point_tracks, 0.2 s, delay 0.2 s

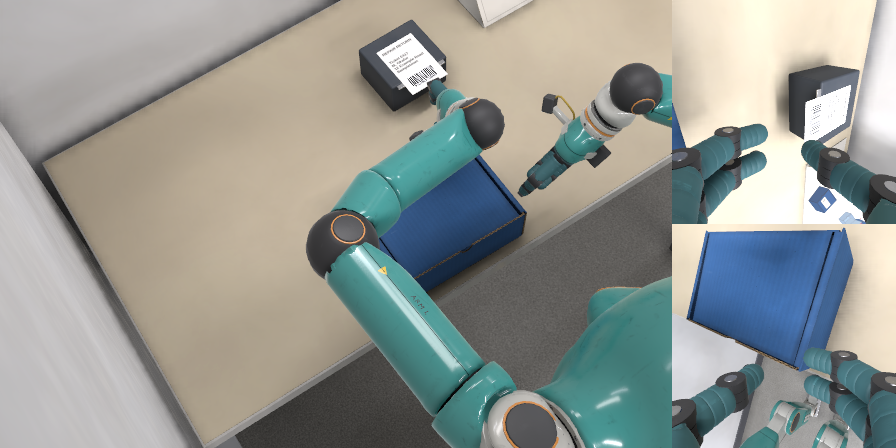R 310 -65 1563, -48 53 70, 57 -42 71, 29, tips 0 -24 145, 12 23 146, -12 23 147. L 173 -185 1643, -13 -18 97, -40 -89 -22, 25, tips 0 22 145, 12 -20 146, -12 -21 147. Base. Camera 2315, -9 -47 -88
0: (582.2, 136.1, 1.479)
1: (525.6, 187.6, 1.546)
2: (539.1, 175.4, 1.581)
3: (0.000, -0.024, 0.145)
4: (0.012, 0.023, 0.146)
5: (-0.012, 0.023, 0.147)
10: (458.0, 116.8, 1.526)
11: (434.7, 98.5, 1.638)
12: (445.1, 123.5, 1.648)
13: (0.000, 0.022, 0.145)
14: (0.012, -0.020, 0.146)
15: (-0.012, -0.021, 0.147)
base: (0.000, 0.000, 0.000)

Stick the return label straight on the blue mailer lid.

0: (586.5, 132.2, 1.468)
1: (529.7, 176.0, 1.550)
2: (553.3, 171.9, 1.575)
4: (0.012, 0.022, 0.146)
5: (-0.012, 0.023, 0.146)
10: (462.3, 89.1, 1.571)
11: (432.0, 61.4, 1.670)
12: (439.5, 86.6, 1.689)
14: (0.012, -0.021, 0.147)
